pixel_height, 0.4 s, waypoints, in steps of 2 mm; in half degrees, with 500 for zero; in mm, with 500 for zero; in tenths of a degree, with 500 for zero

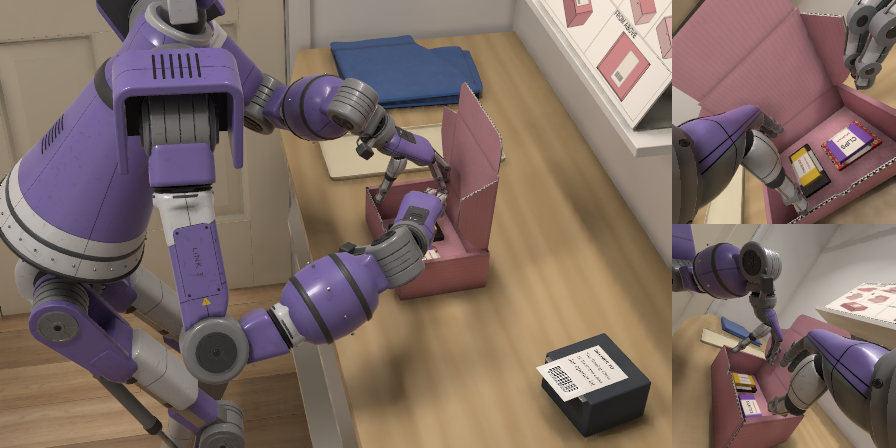R 138 1125 1437, 17 81 56, 29 -59 76, 53, tips 15 13 125, 21 81 125, 4 81 126, -13 81 122. L 138 1166 1594, 1 100 7, -98 3 -20, 96, tips 15 12 123, 21 -105 124, 4 -105 125, -13 -106 122. Base. Camera 2023, 0 61 79, 100 0 0

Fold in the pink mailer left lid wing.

R417228449500500500519t500490500i499509500m500509500r500510500 L411191428500500501500t500500500m500500500r500500500 B500500500
